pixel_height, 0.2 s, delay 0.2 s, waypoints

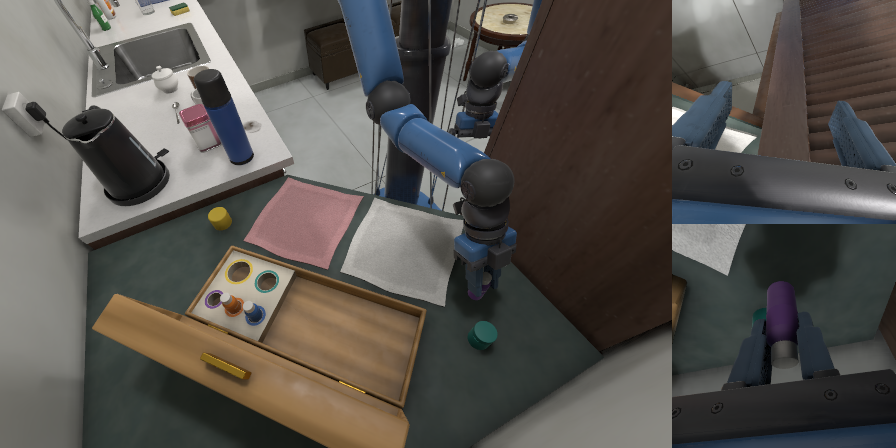R 240 579 265, 14 93 -34, 93 0 38, 28. L 313 597 641, -1 97 -25, 100 0 -3, 94. Base. Camera 673, -7 80 60, 100 9 0

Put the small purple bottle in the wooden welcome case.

R438256117500513500492 L468158077 B500500500
